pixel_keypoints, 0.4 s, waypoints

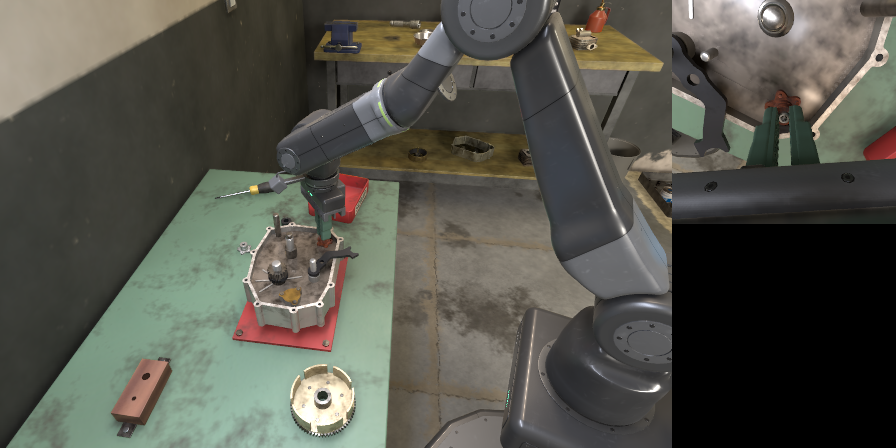R -26 16 857, 2 77 64, -46 -56 69, 9. Camera 676, -1 -77 -64

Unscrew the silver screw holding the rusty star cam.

R485441502492512511483510492
